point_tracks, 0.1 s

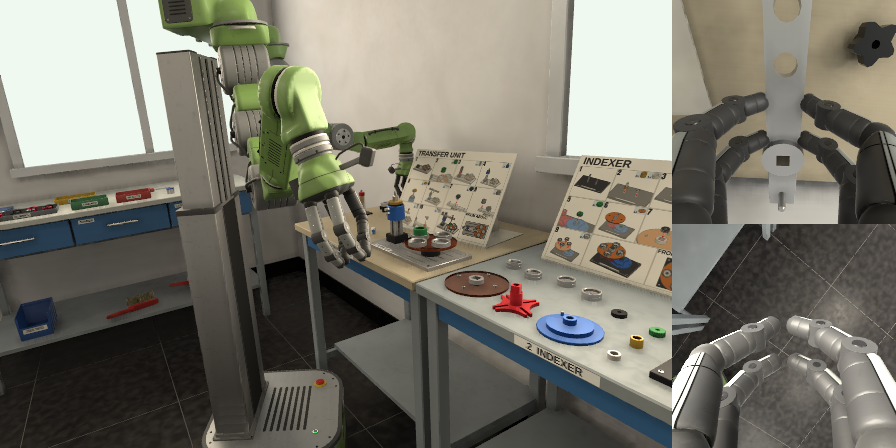R 23 43 661, 36 93 2, -40 17 -90, 4, tips 18 -10 147, 18 10 147, -18 10 147, -18 -10 147. L 293 -110 1817, 8 96 26, -51 -18 84, 24, tips 18 20 146, 18 -20 146, -18 -20 145, -18 20 146. Base. Camera 455, -8 -96 -26
0: (321.2, 176.6, 0.658)
1: (353.2, 250.3, 0.672)
2: (347.2, 254.1, 0.650)
3: (0.018, -0.010, 0.147)
4: (0.018, 0.010, 0.147)
5: (-0.018, 0.010, 0.147)
6: (-0.018, -0.010, 0.147)
10: (405.6, 166.8, 1.785)
11: (403.4, 195.3, 1.835)
12: (410.3, 196.7, 1.798)
13: (0.018, 0.020, 0.146)
14: (0.018, -0.020, 0.146)
15: (-0.018, -0.020, 0.145)
16: (-0.018, 0.020, 0.146)
base: (0.000, 0.000, 0.000)

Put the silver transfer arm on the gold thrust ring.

0: (321.4, 176.7, 0.658)
1: (353.3, 250.4, 0.672)
2: (347.3, 254.2, 0.650)
3: (0.018, -0.010, 0.146)
4: (0.018, 0.010, 0.146)
5: (-0.018, 0.010, 0.146)
10: (405.7, 166.3, 1.785)
11: (404.6, 195.1, 1.828)
12: (409.1, 196.1, 1.804)
13: (0.018, 0.001, 0.138)
14: (0.018, 0.007, 0.134)
15: (-0.018, 0.006, 0.134)
16: (-0.018, -0.006, 0.134)
